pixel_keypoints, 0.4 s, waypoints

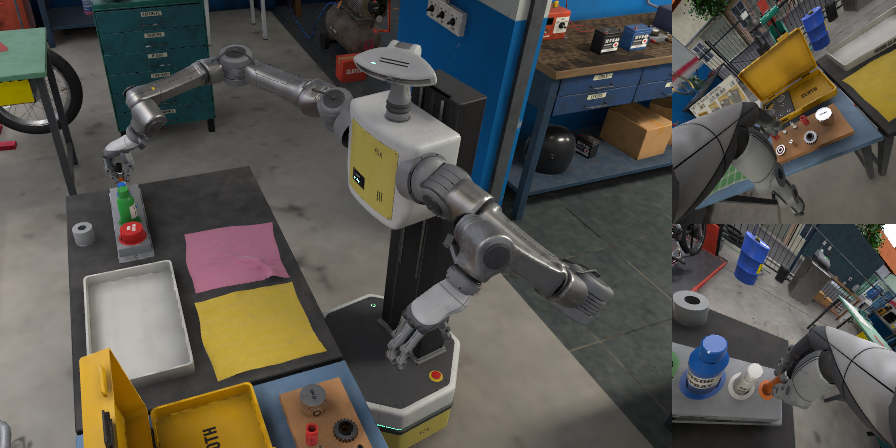R -665 -144 1837, -6 80 60, -100 -4 -5, 9, tips 16 35 134, 24 62 135, 6 60 135, -11 56 131. L 159 226 1131, -3 79 61, 86 -29 42, 104, tips 9 10 133, 25 -112 135, 6 -113 135, -11 -113 131. Base. Camera 1108, 3 -79 -61

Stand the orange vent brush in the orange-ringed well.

R281380501293431501280430501t500499500i500500500m500500500r500501500 L589608500 B499500500
